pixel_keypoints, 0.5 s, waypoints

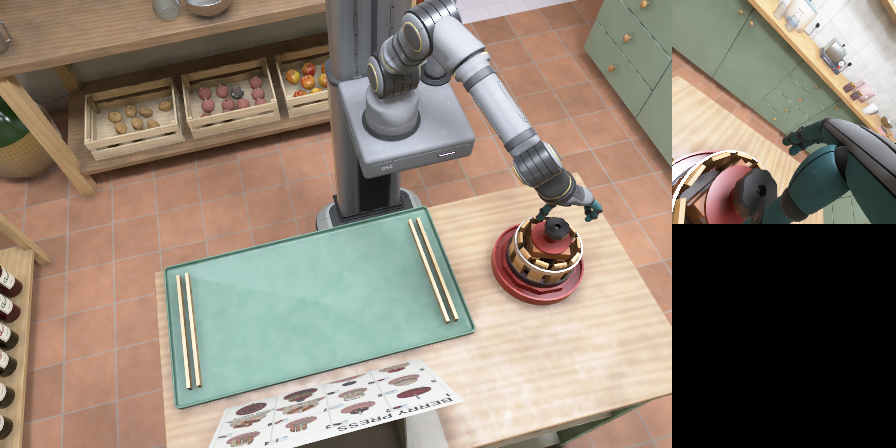R 457 -17 1055, 6 52 85, 100 -4 -4, 81, tips 13 -8 104, 19 88 105, 5 85 105. Base. Camera 1128, -5 -52 -85

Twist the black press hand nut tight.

R745436503702488503747488501t500507500i501490501m500493500 B500500500
